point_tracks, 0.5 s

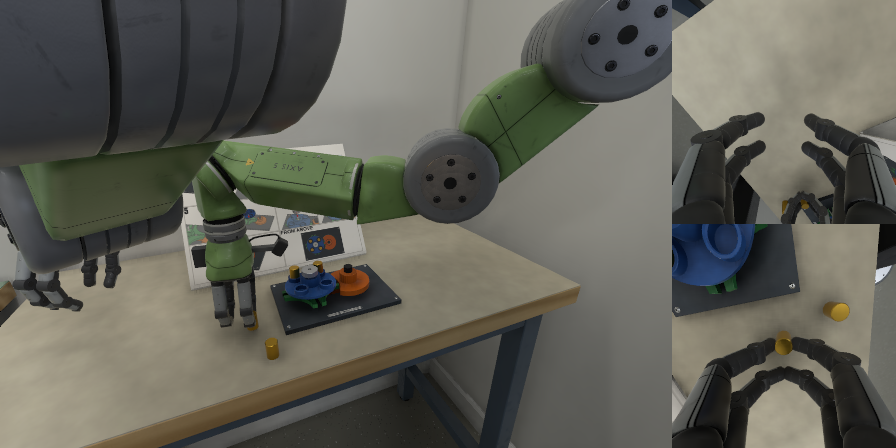R -163 156 526, 2 93 37, 19 35 -91, 13, tips 18 -14 146, 18 15 145, -18 5 143, -18 -5 143. L -395 103 482, 4 93 37, 14 -37 92, 43, tips 18 30 146, 18 -30 146, -18 -30 146, -18 30 146. Base. Camera 1183, -3 -93 -37
0: (228.6, 251.7, 0.482)
1: (240.1, 309.1, 0.541)
2: (238.3, 321.3, 0.511)
3: (0.018, -0.014, 0.146)
4: (0.018, 0.015, 0.145)
5: (-0.018, 0.005, 0.143)
6: (-0.018, -0.005, 0.143)
10: (52.5, 217.3, 0.438)
11: (98.3, 278.4, 0.511)
12: (62.0, 301.6, 0.453)
13: (0.018, 0.030, 0.146)
14: (0.018, -0.030, 0.146)
15: (-0.018, -0.030, 0.146)
16: (-0.018, 0.030, 0.146)
base: (0.000, 0.000, 0.000)

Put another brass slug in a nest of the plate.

0: (270.9, 211.8, 0.493)
1: (274.8, 274.9, 0.544)
2: (280.8, 279.4, 0.530)
3: (0.018, 0.005, 0.137)
4: (0.018, -0.013, 0.132)
5: (-0.018, -0.014, 0.133)
6: (-0.018, 0.014, 0.133)
10: (52.9, 217.0, 0.438)
11: (98.7, 278.2, 0.512)
12: (62.0, 301.5, 0.453)
14: (0.018, -0.030, 0.147)
15: (-0.018, -0.030, 0.147)
16: (-0.018, 0.030, 0.147)
